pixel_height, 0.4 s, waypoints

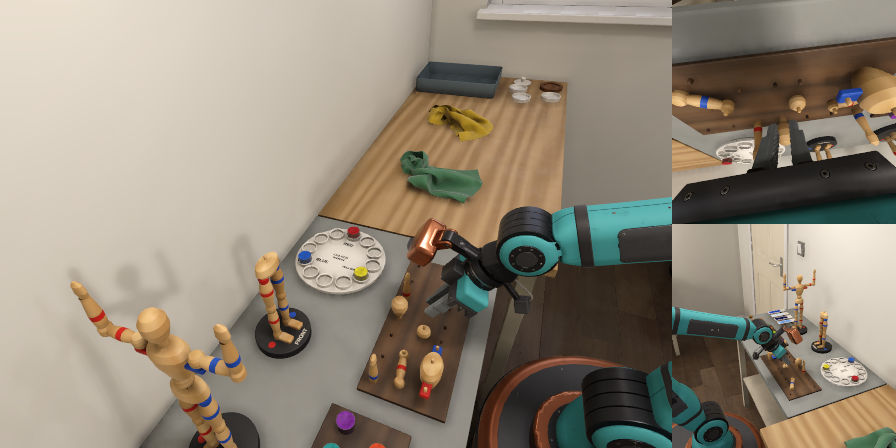R 144 609 493, -53 83 16, -29 0 -96, 16. Camera 679, -4 63 78, 100 7 0

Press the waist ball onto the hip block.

R428317061499499500500
